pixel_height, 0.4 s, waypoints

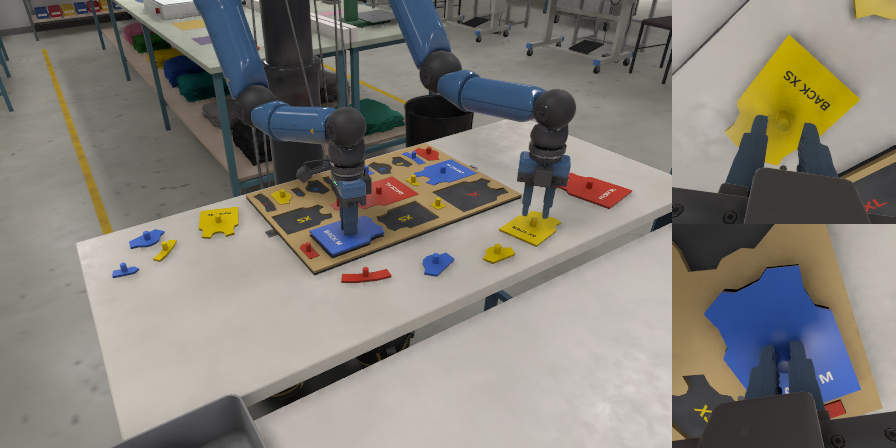R 2 593 931, -1 100 0, 26 0 -97, 13. L 403 584 957, 0 100 0, -94 0 33, 30. Base. Camera 630, -2 53 85, 100 4 0

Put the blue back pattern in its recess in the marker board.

R348229028500501500487 L533218022500498501500 B500500500
